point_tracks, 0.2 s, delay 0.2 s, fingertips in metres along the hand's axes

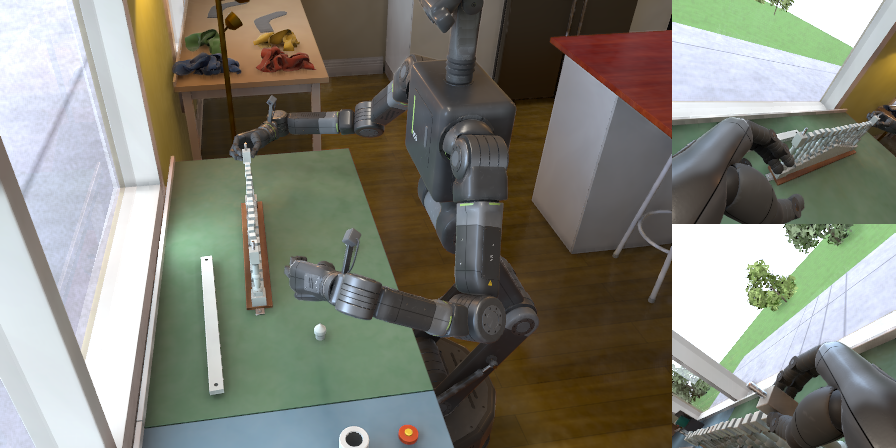R -267 -208 1806, 13 65 -75, -99 6 -12, 17, tips 16 32 124, 24 64 125, 6 64 125, -10 43 56, -22 42 51. L -47 86 1261, 9 -11 99, 99 6 -8, 30, tips 15 -25 124, 23 -69 125, 6 -69 125, -10 -40 66, -21 -39 59. Base. Camera 1893, 0 -80 -59
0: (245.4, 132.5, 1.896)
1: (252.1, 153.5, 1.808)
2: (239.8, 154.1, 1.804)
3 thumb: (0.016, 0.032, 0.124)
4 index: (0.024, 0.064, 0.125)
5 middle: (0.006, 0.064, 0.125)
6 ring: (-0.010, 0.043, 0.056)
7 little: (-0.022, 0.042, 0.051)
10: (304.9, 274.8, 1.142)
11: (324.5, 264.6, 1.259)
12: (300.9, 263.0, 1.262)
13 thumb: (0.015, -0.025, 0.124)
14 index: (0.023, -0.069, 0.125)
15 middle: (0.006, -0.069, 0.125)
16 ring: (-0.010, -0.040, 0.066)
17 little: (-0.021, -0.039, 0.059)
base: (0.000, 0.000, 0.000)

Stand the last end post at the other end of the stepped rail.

0: (245.6, 134.0, 1.899)
1: (249.8, 155.2, 1.810)
2: (242.5, 155.5, 1.808)
3 thumb: (0.020, 0.068, 0.107)
4 index: (0.021, 0.043, 0.117)
5 middle: (0.005, 0.045, 0.116)
6 ring: (-0.010, 0.044, 0.055)
7 little: (-0.021, 0.041, 0.051)
10: (305.0, 274.8, 1.142)
11: (324.4, 264.6, 1.259)
12: (301.1, 263.0, 1.263)
13 thumb: (0.016, -0.025, 0.124)
15 middle: (0.005, -0.069, 0.126)
17 little: (-0.021, -0.039, 0.060)
